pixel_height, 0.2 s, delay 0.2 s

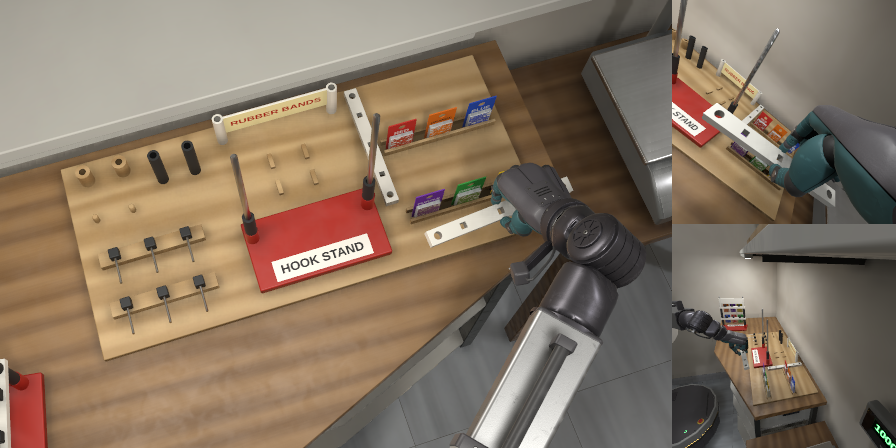R 237 1097 453, -10 99 14, -38 -17 91, 2, tips 15 32 122, 16 64 122, 7 33 70, -8 29 64, -17 31 56. Camera 1324, 1 93 37, 100 -1 0

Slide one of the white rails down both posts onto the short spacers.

R474169308507497505498t501510497i501491498m500500500r500500499l500500501
